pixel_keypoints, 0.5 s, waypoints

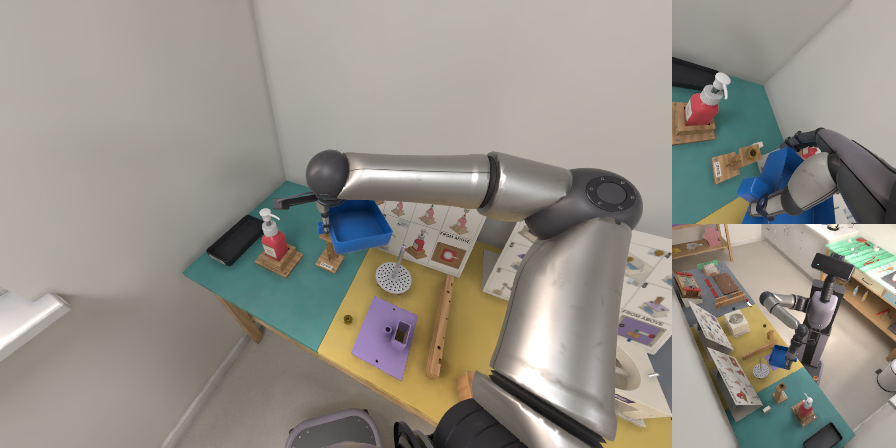R -21 -19 520, 2 69 73, -4 -72 69, 69, tips 13 0 105, 20 79 105, 5 82 105, -9 36 47. Base. Head -12 46. Camera 683, 0 -70 -72

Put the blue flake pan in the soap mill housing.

R539420468541504487527471465t499535497i499481500m500480499r500500500 B500501500
